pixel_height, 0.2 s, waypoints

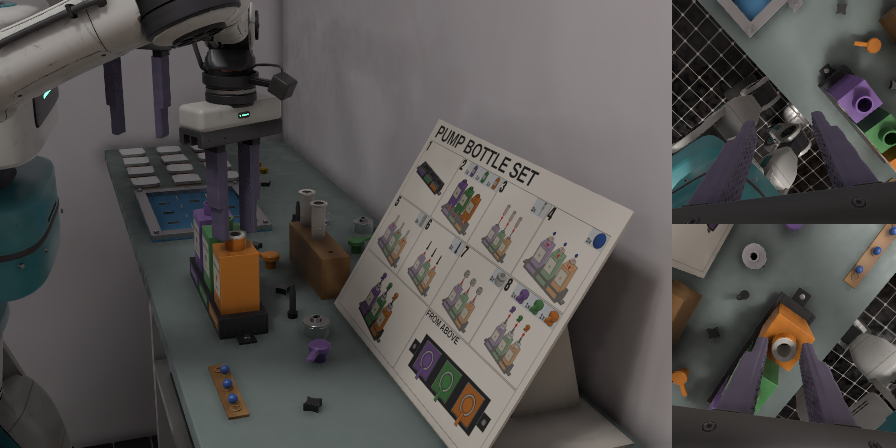R -127 367 1030, 0 100 0, -70 0 -72, 35. L -287 280 1219, 0 100 0, 97 0 -25, 59. Base. Camera 509, 1 33 94, 100 -2 0

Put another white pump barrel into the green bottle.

R242210158500500500503 L138109253 B500500500
